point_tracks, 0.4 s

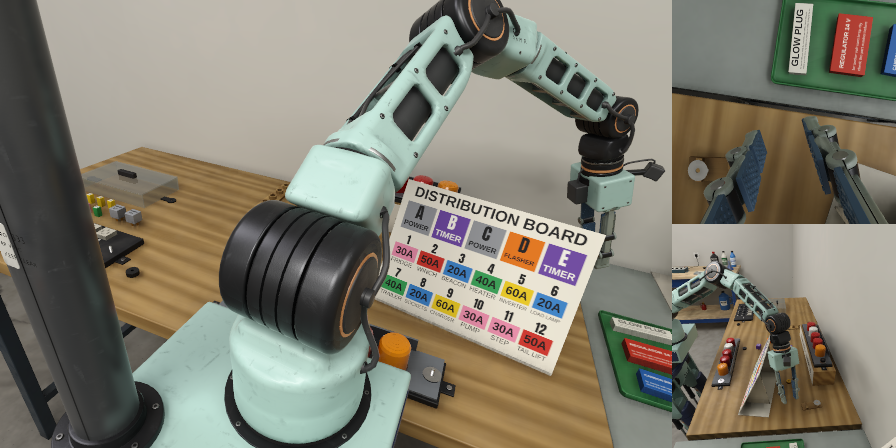R 519 55 805, 24 84 48, 3 49 -87, 38. Base. Camera 558, 8 -87 -49
0: (597.6, 198.1, 0.747)
1: (584.9, 242.5, 0.831)
2: (602.0, 258.3, 0.780)
base: (0.000, 0.000, 0.000)

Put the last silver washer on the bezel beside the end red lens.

0: (561.3, 189.7, 0.835)
1: (551.2, 229.3, 0.922)
2: (567.2, 242.9, 0.872)
